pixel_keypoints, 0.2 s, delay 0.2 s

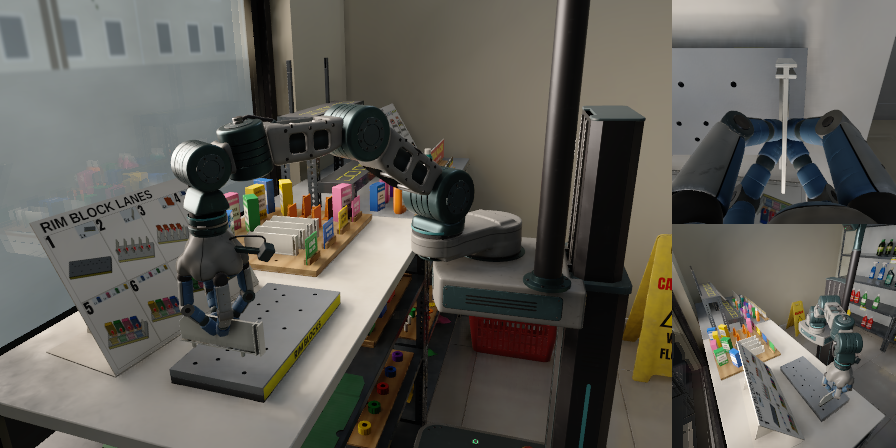R -187 161 855, 4 95 31, -91 17 -38, 3, tips 0 -11 156, 12 0 156, 0 11 156, -11 0 156. Base. Camera 1395, -4 -95 -31

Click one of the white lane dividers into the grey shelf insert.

R375560502389659501378663503t500525483i463500469m500462468r536500470 B500500500
